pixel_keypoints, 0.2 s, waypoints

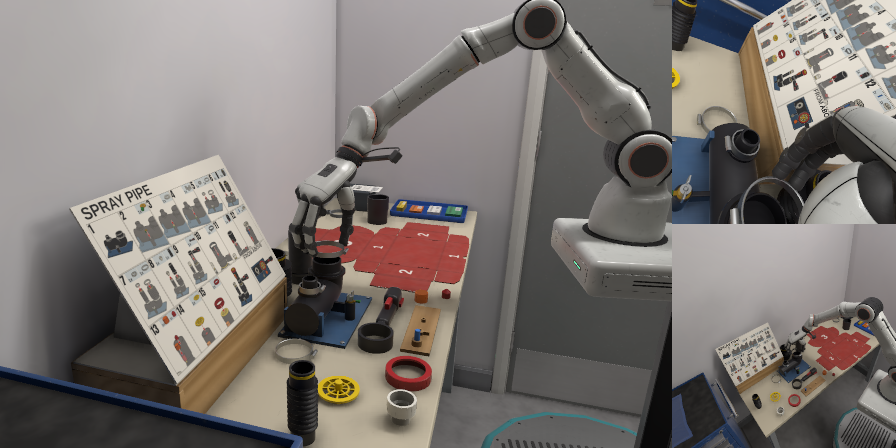R -22 44 1211, -2 95 31, -79 18 -59, 74, tips 22 17 177, 34 113 178, 9 113 178, -15 61 79, -31 60 72. Base. Camera 586, 1 -95 -32

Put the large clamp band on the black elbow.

R489457501503527498476537507t501513499i499493499m500493499r500500500l501500500 B500500500
